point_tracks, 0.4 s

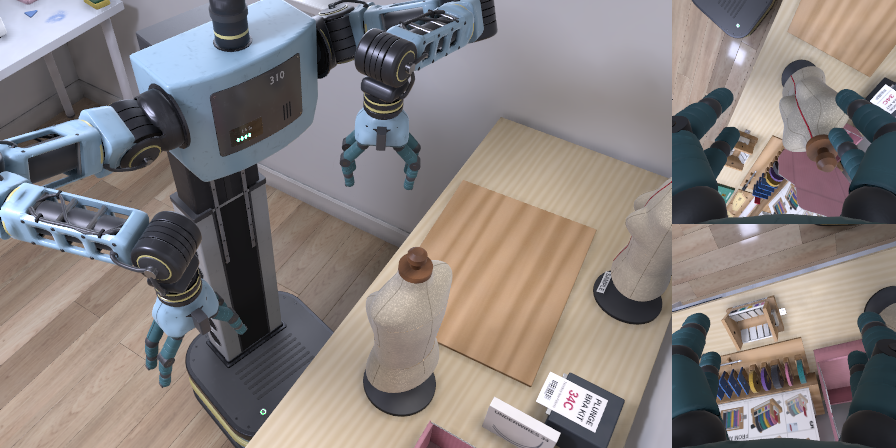R -205 177 939, 0 67 74, 75 -49 44, 112, tips 19 -66 131, 19 66 131, -19 66 131, -19 -66 131. L 72 -84 1056, 1 68 74, 100 6 -7, 80, tips 18 48 131, 19 -48 131, -19 -48 131, -19 48 131. Base. Camera 1996, 0 -68 -74
0: (180.9, 295.0, 0.850)
1: (156.6, 369.6, 0.909)
2: (232.5, 318.2, 0.968)
3: (0.019, -0.066, 0.131)
4: (0.019, 0.066, 0.131)
5: (-0.019, 0.066, 0.131)
6: (-0.019, -0.066, 0.131)
10: (381.7, 114.5, 0.968)
11: (408.6, 174.2, 1.053)
12: (348.4, 170.9, 1.060)
13: (0.018, 0.048, 0.131)
14: (0.019, -0.048, 0.131)
15: (-0.019, -0.048, 0.131)
16: (-0.019, 0.048, 0.131)
base: (0.000, 0.000, 0.000)

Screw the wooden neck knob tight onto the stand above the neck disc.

0: (180.9, 294.9, 0.850)
1: (156.4, 369.6, 0.909)
2: (232.4, 318.3, 0.968)
10: (380.4, 113.4, 0.971)
11: (407.1, 172.7, 1.057)
12: (347.0, 169.3, 1.063)
13: (0.019, 0.049, 0.131)
